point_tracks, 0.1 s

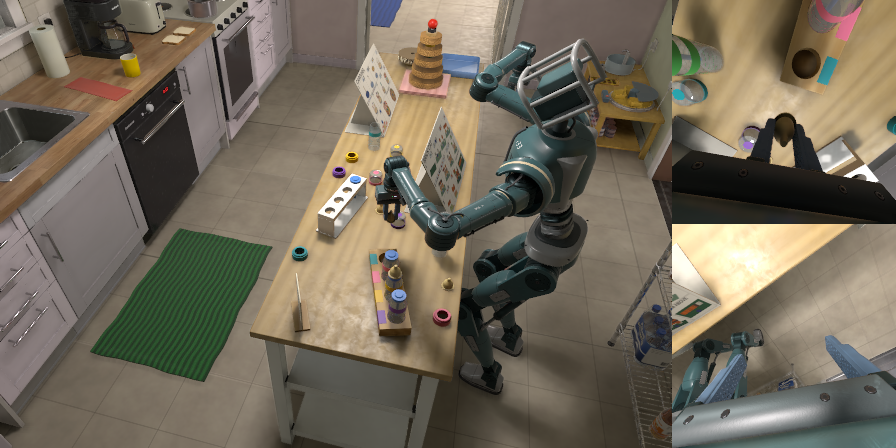R 742 -523 2128, 0 74 67, 56 -56 61, 110. L 187 -28 1736, 0 74 67, -99 8 -9, 25. Base. Camera 1297, 0 -74 -67
0: (519.2, 70.9, 2.047)
1: (506.7, 104.4, 2.088)
2: (517.6, 91.7, 2.167)
10: (392.6, 187.3, 1.655)
11: (383.3, 215.4, 1.734)
12: (396.3, 214.4, 1.738)
base: (0.000, 0.000, 0.000)

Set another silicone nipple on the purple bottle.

10: (393.7, 193.7, 1.606)
11: (384.6, 222.2, 1.686)
12: (397.5, 221.5, 1.688)
